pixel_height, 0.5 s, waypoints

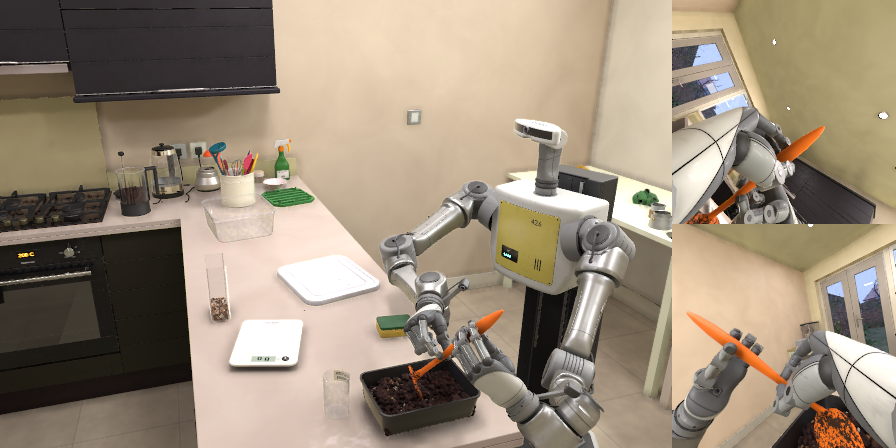R 208 639 955, 27 50 -82, -73 -45 -51, 0, tips 18 40 122, 19 62 124, 7 49 68, -11 46 60. L 261 565 940, -27 -44 86, 74 48 48, 5, tips 17 -41 132, 26 -62 134, 6 -62 134, -11 -63 131. Base. Camera 791, -1 34 94, 100 2 0

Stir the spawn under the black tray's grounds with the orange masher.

R442358152500500500500t503513495i502486493m500500500r500500500 L472330226500500500495t494468484i496519491m500509495r500505498 B500500500
